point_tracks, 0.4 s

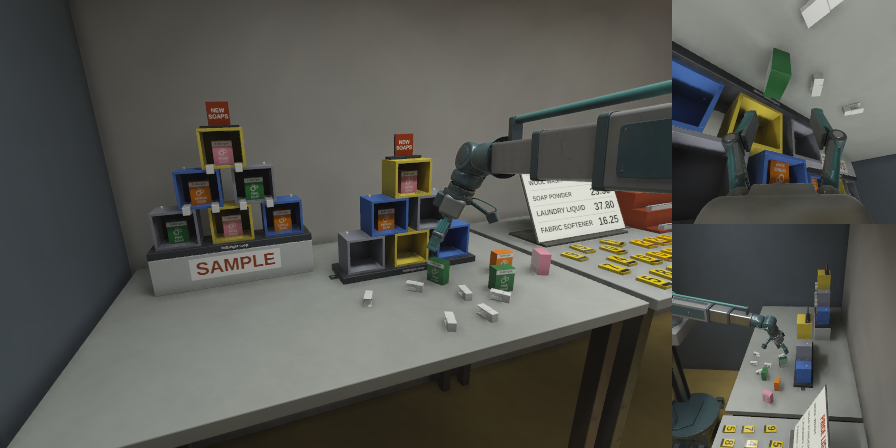R 263 46 836, -27 86 43, -49 26 -83, 67. Base. Camera 400, -4 -96 -27
0: (454.9, 199.7, 0.784)
1: (438.7, 235.5, 0.872)
2: (431.1, 245.7, 0.800)
base: (0.000, 0.000, 0.000)

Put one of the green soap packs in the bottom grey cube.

0: (455.4, 208.1, 0.751)
1: (445.8, 239.3, 0.851)
2: (421.5, 245.8, 0.810)
